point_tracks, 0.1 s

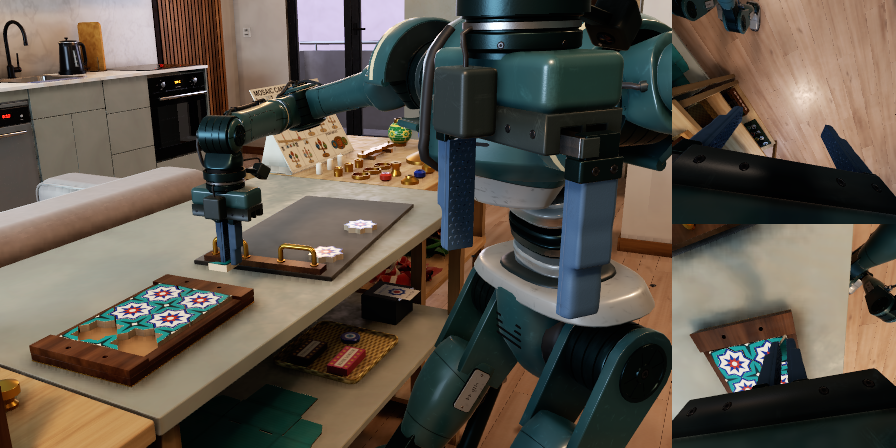R -179 55 1159, 3 96 29, 90 10 -42, 9. L 104 20 406, 3 96 29, 36 26 -90, 110. Base. Camera 479, -3 -96 -29
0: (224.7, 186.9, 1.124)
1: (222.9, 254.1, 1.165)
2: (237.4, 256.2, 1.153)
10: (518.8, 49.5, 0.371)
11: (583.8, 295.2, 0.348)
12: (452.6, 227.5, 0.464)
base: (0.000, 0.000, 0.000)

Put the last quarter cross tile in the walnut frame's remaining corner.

0: (200.3, 199.0, 1.068)
1: (199.6, 269.2, 1.109)
2: (213.1, 271.4, 1.098)
10: (518.8, 50.0, 0.371)
11: (583.7, 295.7, 0.348)
12: (452.5, 227.8, 0.464)
